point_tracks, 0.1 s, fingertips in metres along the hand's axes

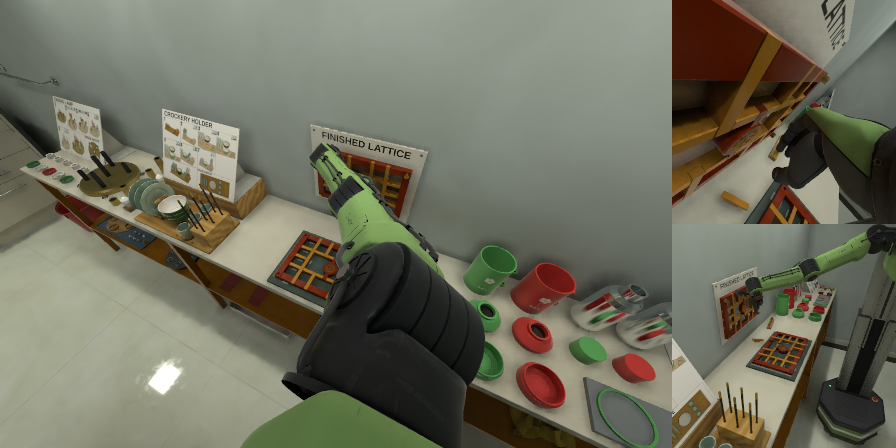R 96 -82 884, 16 69 70, 98 -4 -18, 23, tips 15 28 124, 24 66 126, 6 66 125, -10 40 66. Base. Head -65 48. Camera 829, 0 -67 -74
0: (359.0, 171.6, 0.799)
1: (355.9, 200.2, 0.888)
2: (368.1, 199.5, 0.880)
3 thumb: (0.015, 0.028, 0.124)
4 index: (0.024, 0.066, 0.126)
5 middle: (0.006, 0.066, 0.125)
6 ring: (-0.010, 0.040, 0.066)
base: (0.000, 0.000, 0.000)
head: (-1.134, 0.837)

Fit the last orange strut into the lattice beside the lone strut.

0: (358.4, 178.2, 0.819)
1: (355.5, 205.5, 0.907)
2: (367.4, 204.9, 0.900)
4 index: (0.024, 0.065, 0.125)
head: (-1.131, 0.838)
